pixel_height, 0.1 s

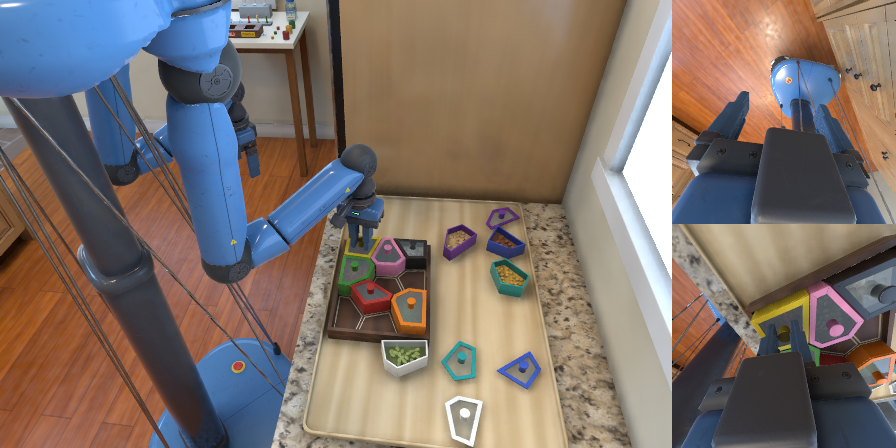R 15 805 827, 0 100 0, 92 0 -38, 20. L -297 795 1147, 0 100 0, 61 0 -79, 94. Base. Camera 882, -4 67 74, 100 5 0

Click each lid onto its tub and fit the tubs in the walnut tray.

R360240081500500500513 L244163087 B500500500
